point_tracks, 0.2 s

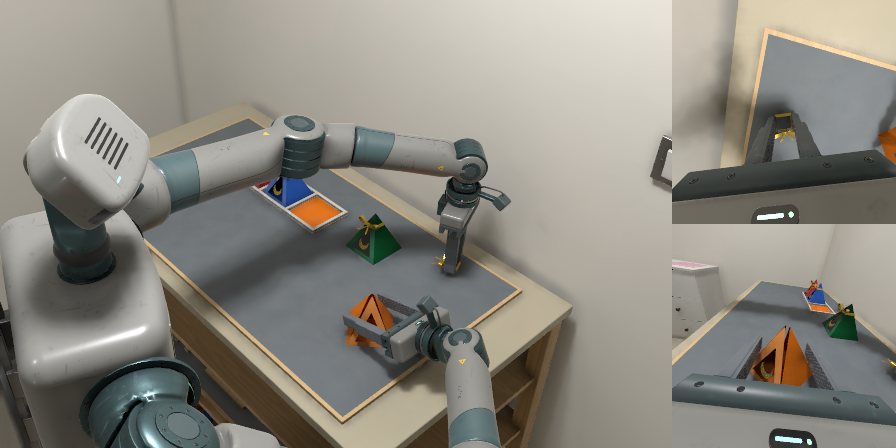R 60 168 1510, -62 -21 75, 76 -39 52, 80. L 253 81 1663, -2 79 62, -42 55 -72, 31. Base. Camera 1115, 2 -79 -61
0: (408.2, 327.7, 1.420)
1: (346.4, 320.3, 1.484)
2: (384.3, 297.4, 1.536)
10: (458.4, 216.4, 1.589)
11: (448.3, 267.6, 1.644)
12: (455.8, 253.6, 1.681)
base: (0.000, 0.000, 0.000)

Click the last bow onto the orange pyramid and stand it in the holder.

0: (407.9, 327.7, 1.419)
1: (346.1, 320.3, 1.484)
2: (384.1, 297.3, 1.536)
10: (451.9, 206.6, 1.549)
11: (444.5, 258.5, 1.607)
12: (446.8, 246.2, 1.638)
